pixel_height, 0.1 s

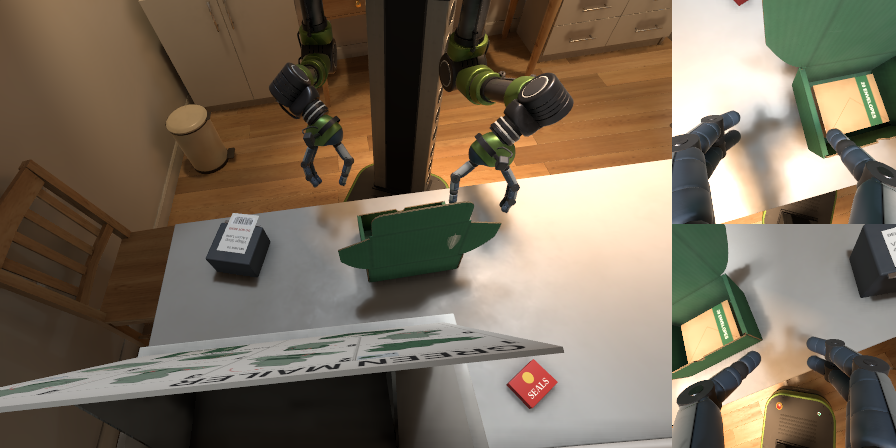R -99 663 570, 0 83 -55, -96 15 23, 50, tips 0 -34 145, 12 33 146, -12 33 146. L 242 675 482, -15 87 -46, -98 -6 20, 95, tips 0 56 145, 12 -55 146, -12 -56 146. Base. Camera 806, -10 83 55, 99 12 0

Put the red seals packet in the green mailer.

R328179143500500500501t500500500i500501500m500501500 L498204129502477496501t500500500i500500500m500500500 B500500500
